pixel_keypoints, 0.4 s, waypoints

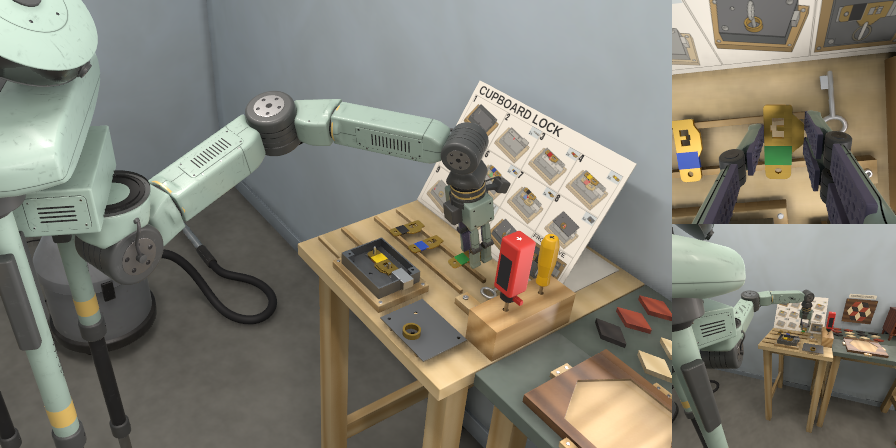R 267 50 1421, 18 74 65, 44 53 -72, 37. Base. Camera 932, 0 -82 -58

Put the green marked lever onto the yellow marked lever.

R600453498603518492603540495 B500500500
